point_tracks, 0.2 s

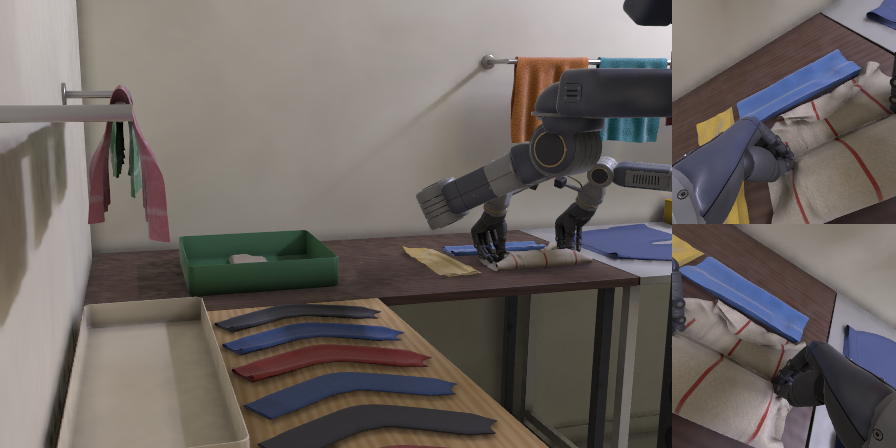R 607 73 1984, -12 99 -5, -25 2 97, 0, tips 16 41 125, 22 50 126, 4 48 126, -13 47 122, -27 49 109. L 425 84 1935, 23 97 5, 32 -2 -95, 0, tips 14 -42 125, 22 -53 126, 4 -47 124, -13 -47 122, -27 -49 109. Base. Camera 468, 0 -98 -19
0: (568.3, 205.9, 1.990)
1: (565.6, 250.7, 1.975)
2: (561.5, 250.6, 1.994)
3: (0.016, 0.041, 0.125)
4: (0.022, 0.050, 0.126)
5: (0.004, 0.048, 0.126)
6: (-0.013, 0.047, 0.122)
7: (-0.027, 0.049, 0.109)
10: (489.1, 210.5, 1.929)
11: (501.1, 255.7, 1.926)
12: (497.1, 255.5, 1.945)
13: (0.014, -0.042, 0.125)
14: (0.022, -0.053, 0.126)
15: (0.004, -0.047, 0.124)
16: (-0.013, -0.047, 0.122)
17: (-0.027, -0.049, 0.109)
base: (0.000, 0.000, 0.000)

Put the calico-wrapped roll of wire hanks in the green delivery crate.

0: (569.6, 206.8, 1.985)
1: (566.7, 251.8, 1.971)
2: (562.6, 251.6, 1.991)
3: (0.017, 0.060, 0.117)
4: (0.020, 0.041, 0.122)
5: (0.004, 0.042, 0.123)
10: (489.8, 210.9, 1.924)
11: (501.3, 256.3, 1.923)
12: (497.2, 256.0, 1.942)
13: (0.016, -0.060, 0.117)
14: (0.020, -0.040, 0.122)
15: (0.004, -0.045, 0.123)
